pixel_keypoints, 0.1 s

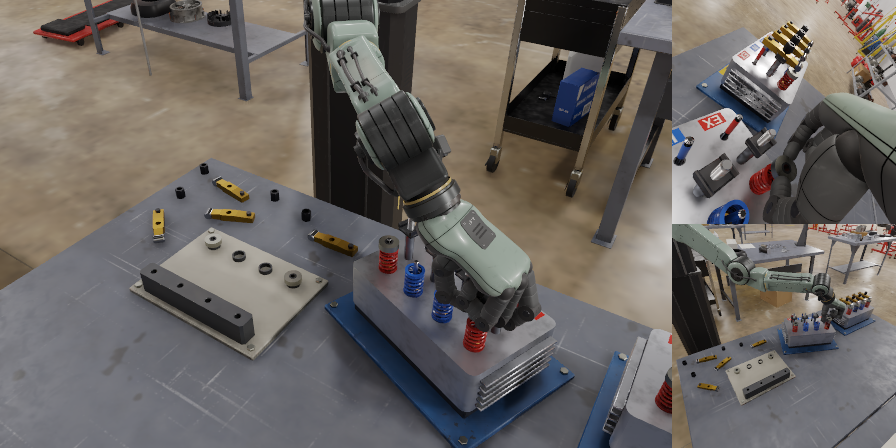R 176 118 743, 0 82 58, 82 33 -46, 11, tips 23 35 128, 24 77 131, 8 54 76, -14 51 68. Base. Camera 703, -1 -79 -61

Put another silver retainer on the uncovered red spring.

R654530505633640501647649508t500504499i501494497m500500500r500500500
